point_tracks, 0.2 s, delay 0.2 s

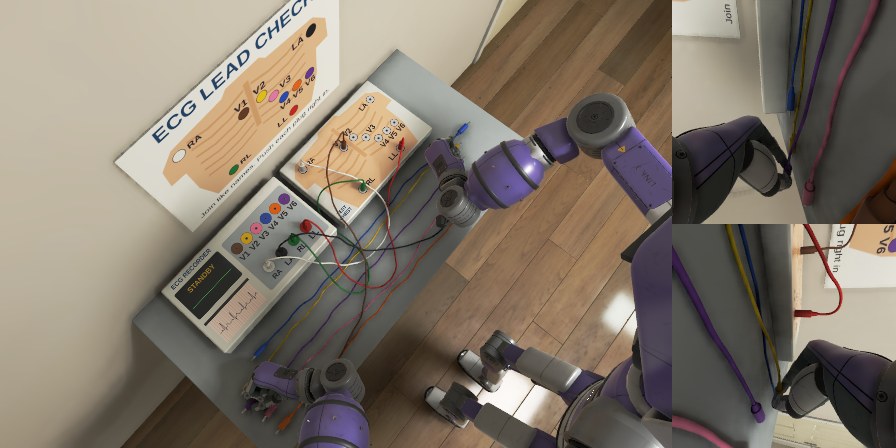R 282 -181 1122, 56 -41 72, -70 -70 14, 1, tips 17 36 125, 16 58 125, 7 45 63, -10 44 55. L -171 367 964, -57 73 39, 75 65 -13, 0, tips 10 -36 124, 17 -57 126, 7 -45 63, -10 -43 56. Base. Camera 1054, -1 -29 -96
0: (431.3, 164.3, 1.036)
1: (454.6, 151.2, 1.121)
2: (448.3, 145.4, 1.123)
3: (0.017, 0.036, 0.125)
4: (0.016, 0.058, 0.125)
5: (0.007, 0.045, 0.063)
6: (-0.010, 0.044, 0.055)
10: (283.1, 364.5, 0.918)
11: (256.3, 403.1, 0.963)
12: (249.2, 396.2, 0.966)
13: (0.010, -0.036, 0.124)
14: (0.017, -0.057, 0.126)
15: (0.007, -0.045, 0.063)
16: (-0.010, -0.043, 0.056)
base: (0.000, 0.000, 0.000)

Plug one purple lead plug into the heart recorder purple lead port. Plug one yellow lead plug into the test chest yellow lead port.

0: (431.5, 163.9, 1.033)
1: (454.8, 150.8, 1.118)
2: (448.7, 145.1, 1.121)
3: (0.015, 0.044, 0.122)
4: (0.017, 0.050, 0.123)
10: (283.1, 364.5, 0.918)
11: (256.3, 403.0, 0.963)
12: (249.3, 396.3, 0.966)
13: (0.013, -0.046, 0.120)
14: (0.018, -0.047, 0.122)
16: (-0.010, -0.042, 0.056)
